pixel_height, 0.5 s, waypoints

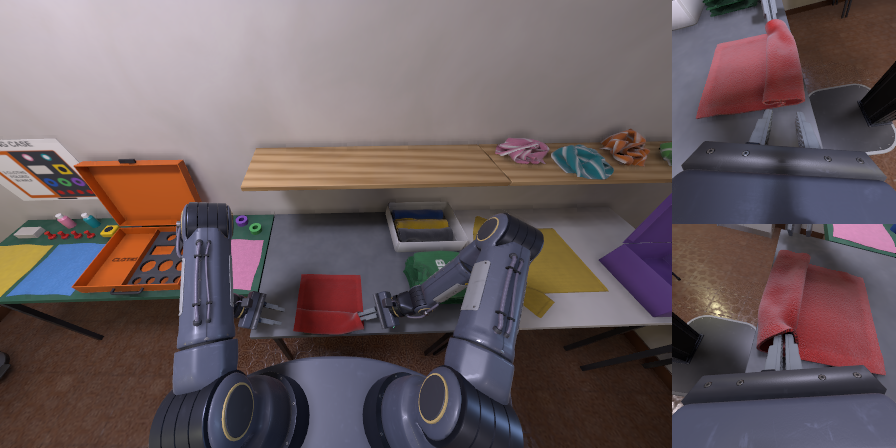R 93 813 288, -78 62 -2, -19 -22 96, 4. L -197 794 282, 79 62 1, -15 22 -96, 33. Base. Head 0 48. Camera 844, 0 74 67, 100 0 0

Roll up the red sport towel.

R361316031500500500496 L277315057508506501500 B500500500 E501500
